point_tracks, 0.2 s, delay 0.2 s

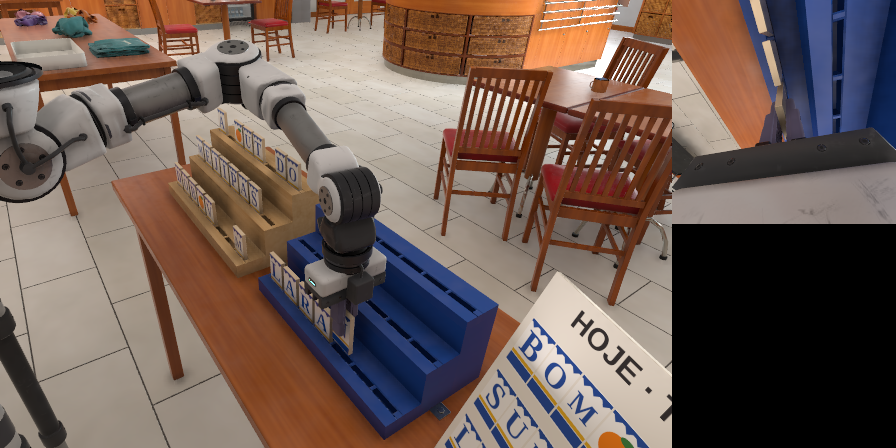R 12 154 703, -3 85 52, 82 -28 49, 7. Base. Camera 592, 2 -85 -52
0: (345.6, 259.9, 0.640)
1: (335.2, 326.8, 0.696)
2: (349.7, 319.9, 0.709)
base: (0.000, 0.000, 0.000)

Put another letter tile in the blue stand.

0: (344.4, 277.9, 0.655)
1: (336.8, 340.8, 0.714)
2: (347.3, 335.6, 0.724)
